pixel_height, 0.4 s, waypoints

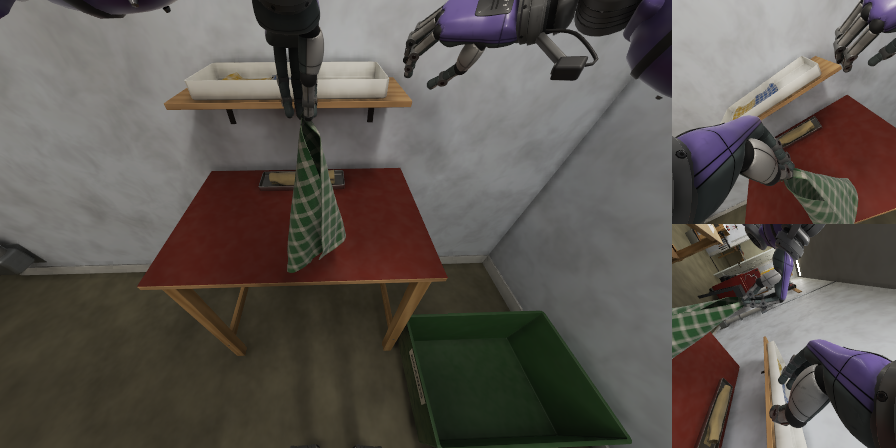R 154 100 467, -28 74 61, -90 -42 9, 32, tips 15 23 124, 21 70 126, 4 70 125, -12 71 122. L -42 120 355, -1 100 2, 15 3 -99, 0, tips 15 -44 124, 22 -51 125, 4 -51 126, -13 -47 122. Base. Head 0 46. Camera 582, 0 72 70, 100 0 0

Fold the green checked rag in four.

R423090457493513522501t500500500i500500500m500500500r500499500 L309105457503486502500t502478490i498511495m501508496r500499500 B501500500
